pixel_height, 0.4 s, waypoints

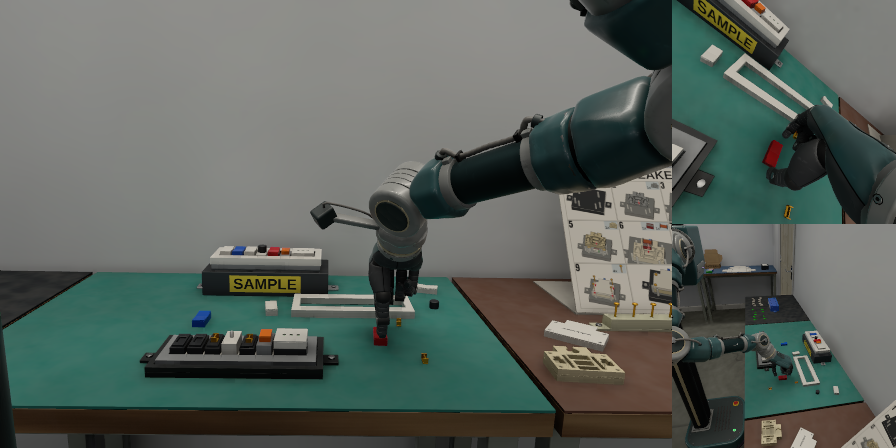R 73 274 661, -1 100 -1, 3 1 100, 33, tips 16 14 125, 15 80 125, 6 44 74, -10 40 66, -21 39 60. Base. Camera 309, 0 19 98, 100 -2 0

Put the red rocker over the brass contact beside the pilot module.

R379331013500502500501t500500500i500500500m500500500r500500500l500500500 B500500500
